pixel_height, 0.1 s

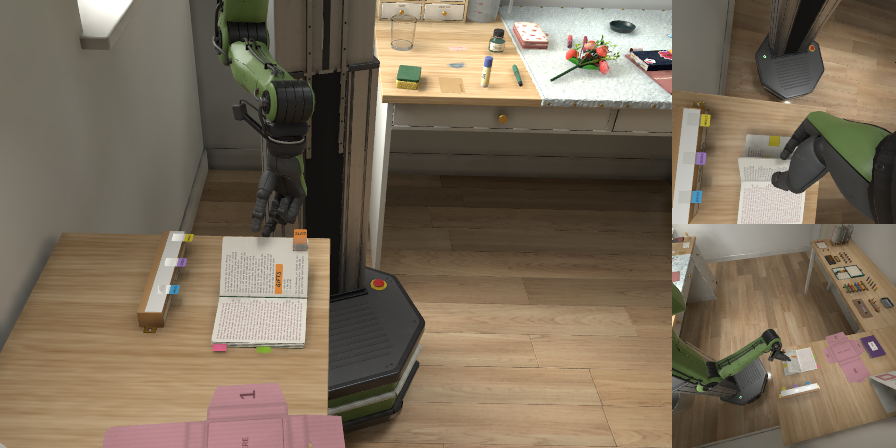R -106 729 963, -35 66 -66, 35 75 56, 12, tips 15 28 125, 15 65 125, 6 44 74, -10 40 66. Base. Camera 827, 2 60 80, 100 -3 0

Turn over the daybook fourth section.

R260226119495491503501t500500500i500500500m500500500r500500500 B500500500
